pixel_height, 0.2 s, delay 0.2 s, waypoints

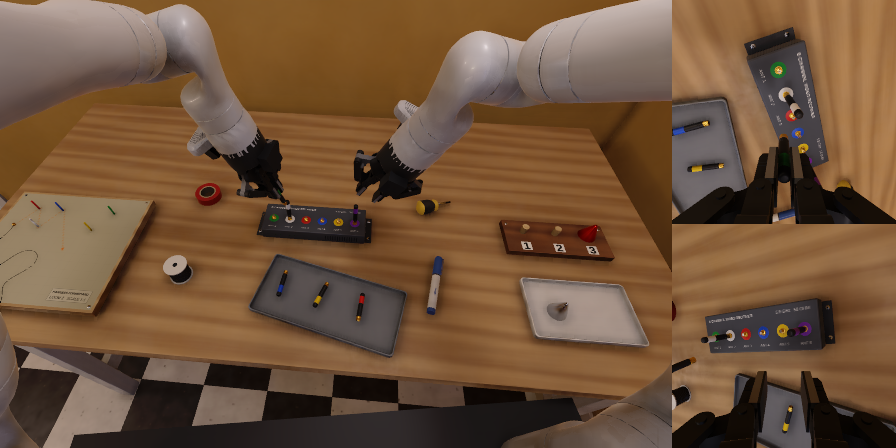R 68 482 454, -34 90 26, 90 40 -19, 27. L -124 494 473, 25 96 15, 35 -24 91, 9. Camera 670, 0 79 61, 100 0 0

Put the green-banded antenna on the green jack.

R391187191523464477500 L268181171484456506497
